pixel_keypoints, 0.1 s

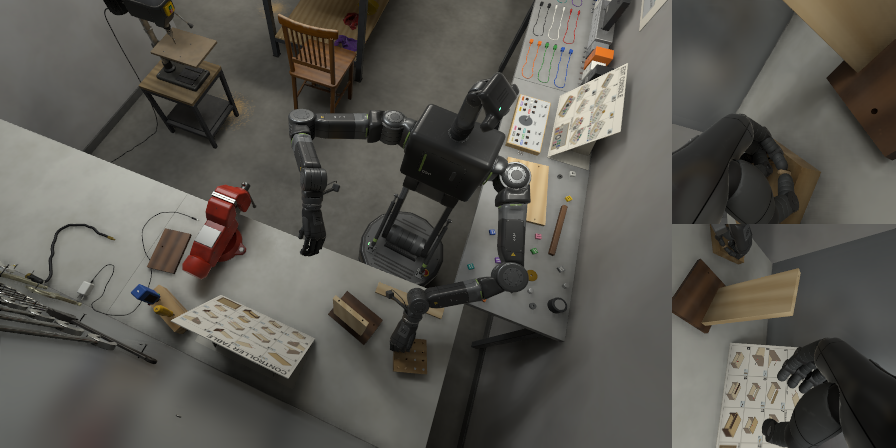R -99 64 1120, -49 60 63, 51 78 -35, 44, tips 15 17 124, 21 76 125, 4 76 125, -13 77 121, -27 78 110. L 237 445 1279, 16 59 79, 59 -70 40, 0, tips 18 -35 106, 19 -54 108, 6 -43 74, -10 -40 66, -21 -39 60. Base. Camera 1380, -1 -41 -91

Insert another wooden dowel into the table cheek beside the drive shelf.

R486495500466518498473537502t500500500i500500500m500500500r500501500l500500500 L561659500t501495497i501504497m500500498r500500497l500500497 B500500500
